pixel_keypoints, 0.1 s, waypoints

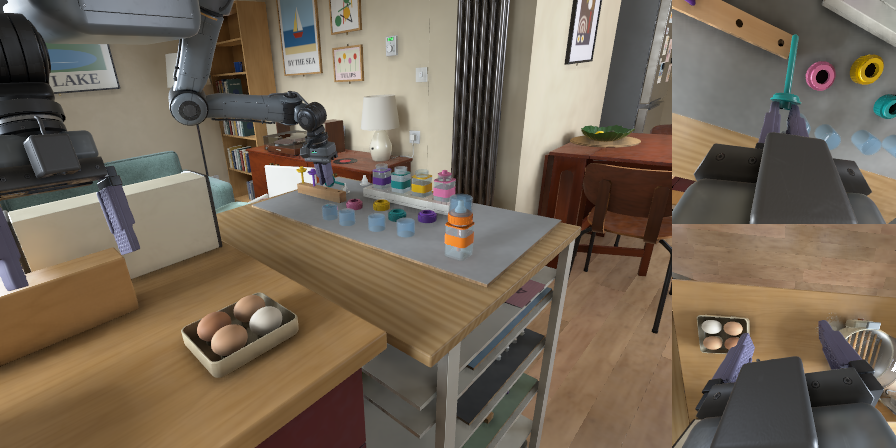R -263 34 391, 30 95 10, -55 26 -79, 94. L -31 -141 1240, 19 84 51, 82 14 -55, 15. Base. Camera 436, -7 -93 -37

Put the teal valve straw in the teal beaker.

R197376496296523499173580500 L485374502495428502488428496 B500500500
